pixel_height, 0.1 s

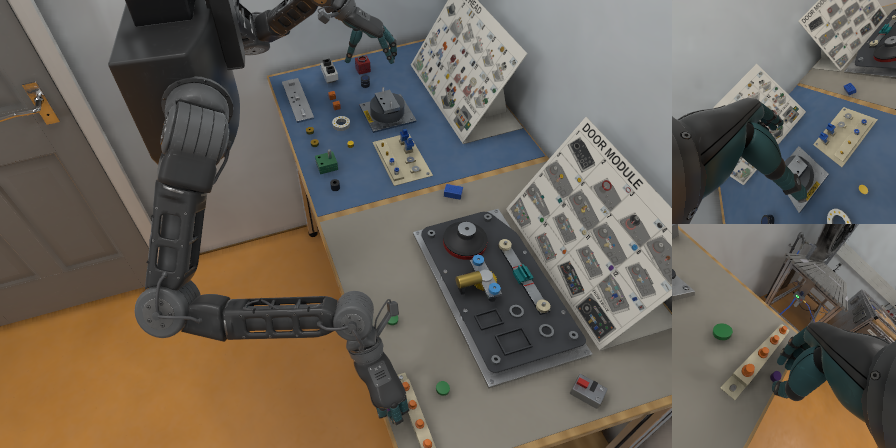R 24 1067 415, 0 100 0, 44 0 -90, 27, tips 15 26 124, 23 68 125, 6 68 125, -10 40 66. L 25 843 1268, 0 100 -1, -100 0 10, 96, tips 15 12 123, 21 -106 124, 4 -106 125, -13 -107 122. Base. Camera 1097, -6 77 64, 100 8 0

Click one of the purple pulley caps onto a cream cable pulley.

R389401029500500500501t500500500i500499500m500500500r500500500 L369058254 B500500500
